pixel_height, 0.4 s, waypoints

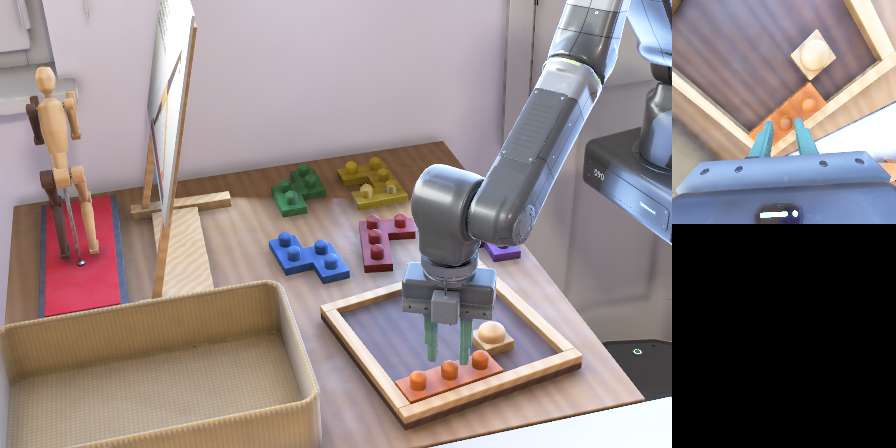R 108 799 1006, 0 100 1, 97 0 -22, 30. Camera 863, -2 51 86, 100 5 0

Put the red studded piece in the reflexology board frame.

R411265098500451500504
